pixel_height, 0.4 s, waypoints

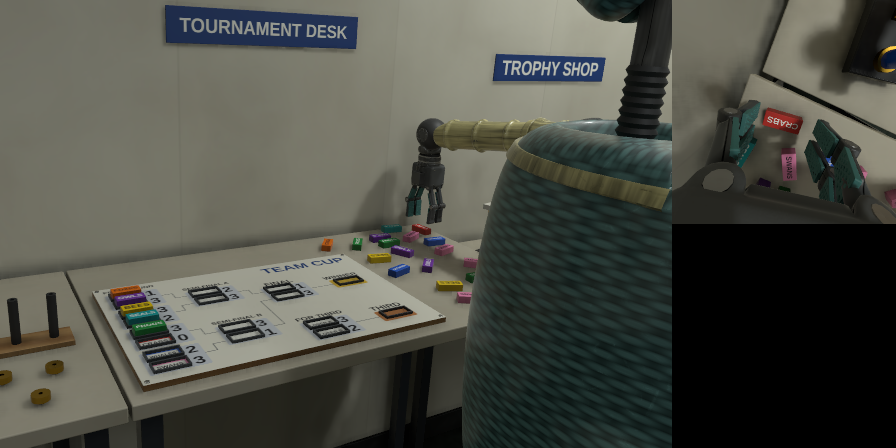R 277 503 1776, -1 100 0, 62 0 -79, 70. Base. Camera 545, 2 29 96, 100 -5 0

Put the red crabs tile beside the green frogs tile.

R423215038501500500500 B500500501
